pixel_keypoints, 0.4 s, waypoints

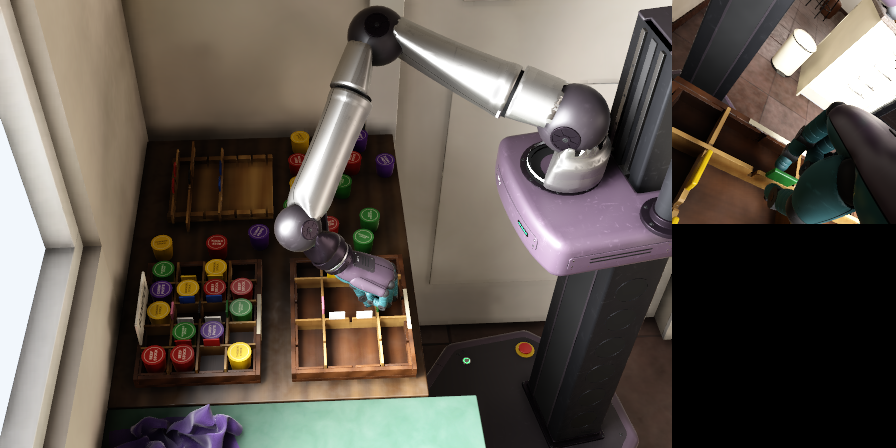R 73 136 1588, 10 70 71, 99 -3 -10, 5, tips 15 32 124, 15 61 125, 7 44 71, -10 41 61, -22 39 56. Base. Camera 1287, 0 -69 -72

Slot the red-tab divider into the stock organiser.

R532519485527590486545590485t500500500i500500500m500500503r500500504l500500503 B500500500
